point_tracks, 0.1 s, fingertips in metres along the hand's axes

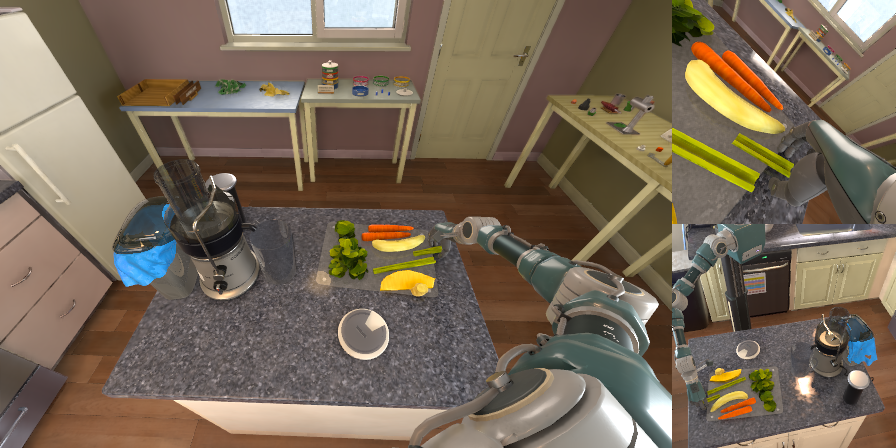R 339 84 909, 0 71 70, -18 -69 70, 38, tips 15 20 124, 24 74 125, 6 73 125, -10 40 66, -21 39 60. Base. Head -28 45. Camera 724, 0 -71 -71
0: (446.7, 222.5, 0.825)
1: (440.1, 254.7, 0.889)
2: (432.5, 241.5, 0.930)
3 thumb: (0.015, 0.020, 0.124)
4 index: (0.024, 0.074, 0.125)
5 middle: (0.006, 0.073, 0.125)
6 ring: (-0.010, 0.040, 0.066)
7 little: (-0.021, 0.039, 0.060)
base: (0.000, 0.000, 0.000)
head: (-0.493, 0.784)

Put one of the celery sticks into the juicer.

0: (446.5, 222.7, 0.826)
1: (439.9, 254.9, 0.890)
2: (432.4, 241.9, 0.931)
3 thumb: (0.015, 0.021, 0.124)
4 index: (0.024, 0.073, 0.125)
6 ring: (-0.010, 0.040, 0.065)
